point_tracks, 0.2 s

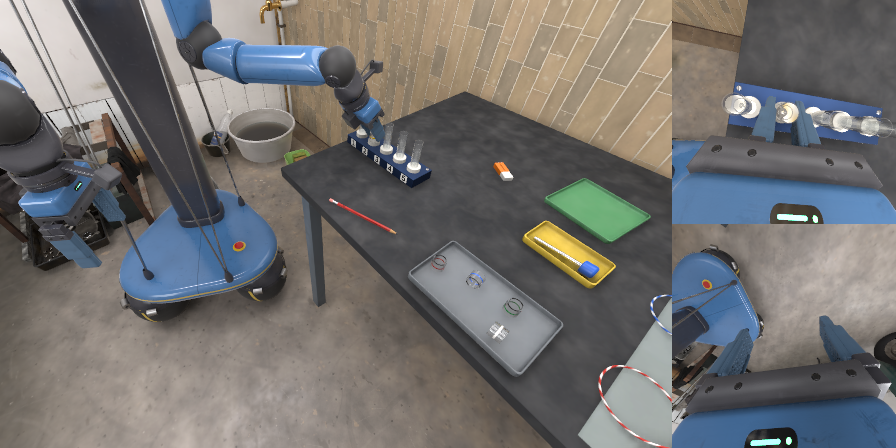R -398 21 526, 1 69 73, 10 72 -69, 94. L 102 -239 803, 44 33 83, 60 58 -55, 25. Base. Camera 484, 0 -68 -73
0: (53.3, 179.6, 0.439)
1: (114.2, 212.0, 0.565)
2: (85.7, 262.4, 0.487)
10: (356.3, 100.5, 0.703)
11: (379.9, 134.9, 0.791)
12: (368.4, 127.6, 0.816)
base: (0.000, 0.000, 0.000)

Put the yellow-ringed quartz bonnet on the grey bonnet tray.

0: (53.3, 179.6, 0.439)
1: (114.1, 212.0, 0.565)
2: (85.6, 262.4, 0.487)
10: (356.4, 100.3, 0.703)
11: (379.6, 134.4, 0.791)
12: (368.8, 127.6, 0.814)
